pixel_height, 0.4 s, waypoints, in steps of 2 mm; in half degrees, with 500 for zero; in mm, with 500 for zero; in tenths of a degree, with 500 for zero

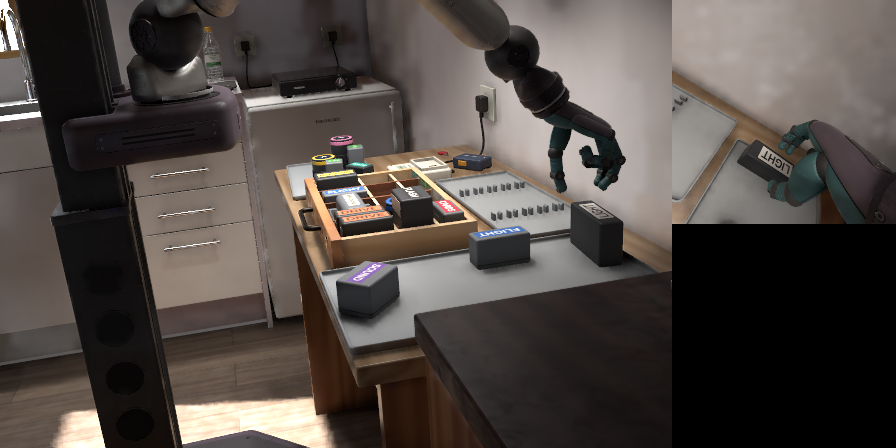R 353 311 1046, -1 100 0, 100 1 8, 47, tips 15 16 124, 24 78 125, 6 78 125, -10 40 66, -21 39 59. Base. Camera 1195, -3 31 95, 100 10 0

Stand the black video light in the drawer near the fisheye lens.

R597192434500501499499t500500501i500500500m500500500r500500499l500500499 B500500500
